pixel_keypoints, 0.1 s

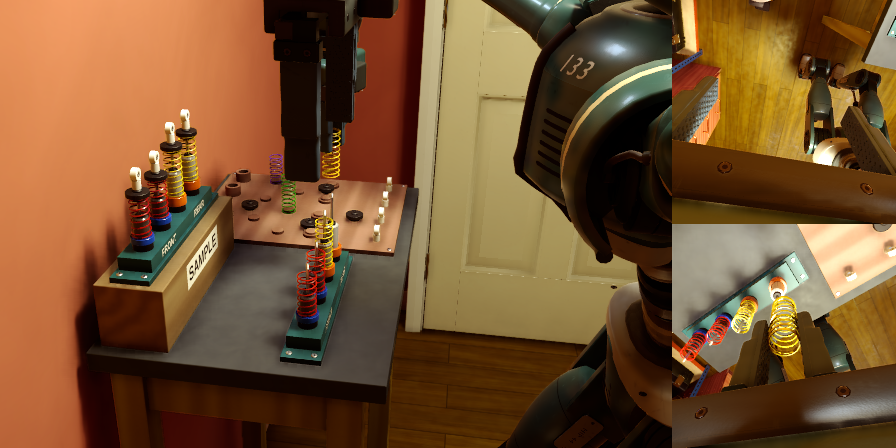R -7 -118 1054, -1 90 44, 49 -38 79, 25. L -9 -63 501, -1 90 43, 19 -42 89, 110. Base. Camera 547, 1 -90 -43

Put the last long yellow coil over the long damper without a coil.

R496258490488392492503380489 L488107500 B500500500
